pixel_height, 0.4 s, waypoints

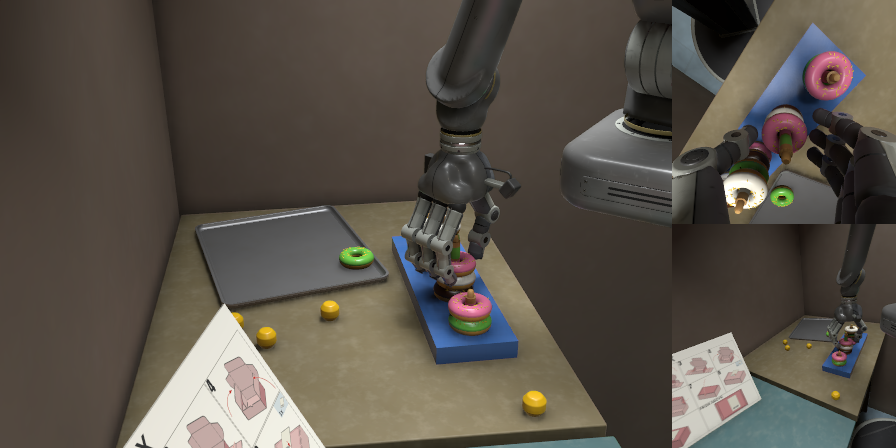R 167 532 1064, -1 100 0, -76 0 -65, 70, tips 0 -48 175, 30 46 178, 0 45 178, -30 45 178. Camera 629, -1 40 91, 100 3 0

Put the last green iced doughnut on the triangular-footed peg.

R454242120500499500501t500500500i500500501m500500500r500500500
